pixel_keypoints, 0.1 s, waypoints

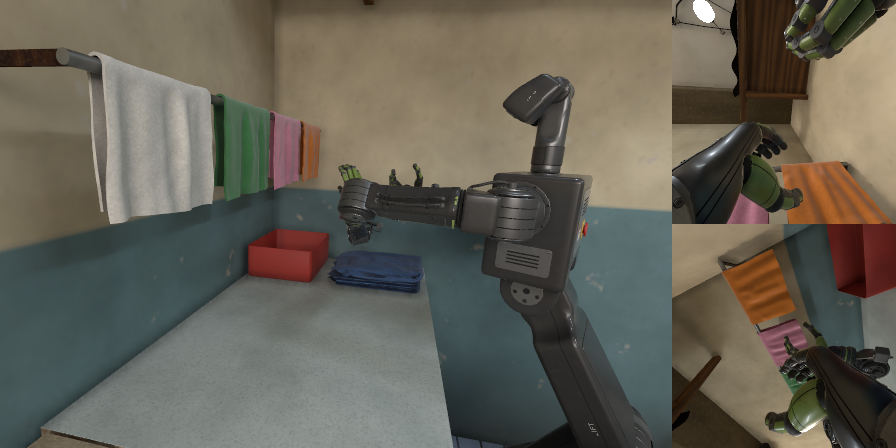R 237 -185 1153, -37 -71 -59, -92 24 29, 59, tips 15 10 125, 21 84 125, 4 84 125, -13 85 122, -27 87 109. L 30 -159 1180, -47 -54 70, -35 84 41, 60, tips 15 -9 125, 21 -84 126, 4 -84 125, -13 -85 122, -28 -87 109. Base. Camera 487, 4 -98 -21

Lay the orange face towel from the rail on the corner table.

R574456490578404524554416502t500500500i500501500m500500500r500500500l500500500 L525455500502447501511413498t499500500i500500500m500500500r500500500l500500500 B500500500
